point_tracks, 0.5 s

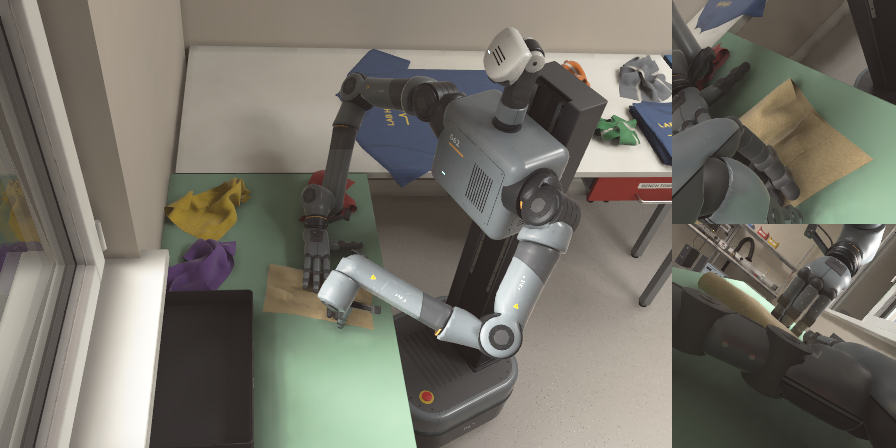R -44 149 1792, -7 94 34, 4 34 -94, 96, tips 124 1 32, 34 147 91, 6 153 101, -22 145 96. L 14 235 1638, -9 77 63, -10 62 -78, 6, tips 17 -35 124, 24 -57 124, 6 -58 124, -14 -59 121. Base. Camera 2133, 8 -69 -72
0: (321.2, 236.9, 1.752)
1: (318.3, 269.6, 1.847)
2: (318.9, 287.5, 1.738)
3: (0.124, 0.001, 0.032)
4: (0.034, 0.147, 0.091)
5: (0.006, 0.153, 0.101)
6: (-0.022, 0.145, 0.096)
10: (345.3, 283.5, 1.563)
11: (340.0, 322.2, 1.628)
12: (341.0, 314.4, 1.648)
13: (0.017, -0.035, 0.124)
14: (0.024, -0.057, 0.124)
15: (0.006, -0.058, 0.124)
16: (-0.014, -0.059, 0.121)
base: (0.000, 0.000, 0.000)

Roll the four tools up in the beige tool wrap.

0: (322.0, 234.5, 1.737)
1: (319.5, 266.8, 1.834)
2: (319.4, 285.6, 1.726)
4: (0.034, 0.146, 0.093)
5: (0.006, 0.152, 0.102)
6: (-0.022, 0.144, 0.097)
10: (345.1, 285.0, 1.566)
11: (339.8, 324.1, 1.630)
12: (340.9, 315.0, 1.653)
13: (0.017, -0.034, 0.124)
14: (0.025, -0.066, 0.126)
15: (0.006, -0.058, 0.125)
16: (-0.014, -0.058, 0.121)
